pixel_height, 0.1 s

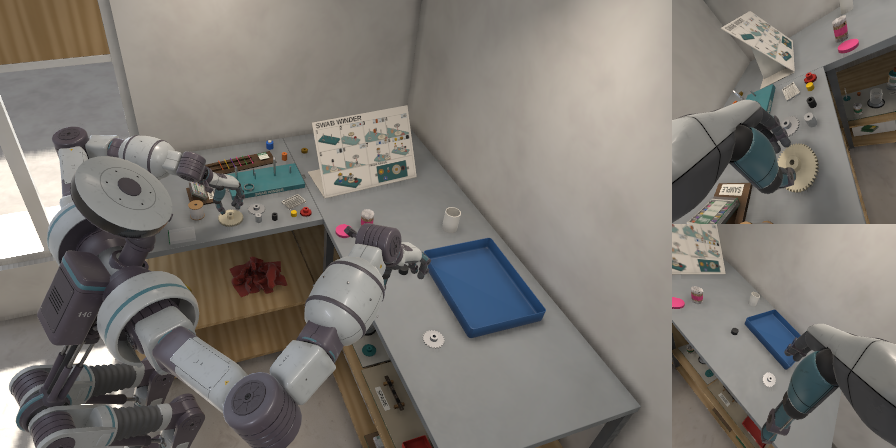R 208 1073 1003, 0 100 0, 78 0 63, 119, tips 21 -14 152, 30 130 154, 6 130 155. L -343 1328 1598, 0 100 0, -74 0 -68, 37, tips 21 -29 153, 33 -87 154, 9 -86 154. Base. Camera 1387, 3 66 75, 100 -4 0

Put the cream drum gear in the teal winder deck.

R397281315 L229207052500500500501t500500500i500500500m500500500 B500500500
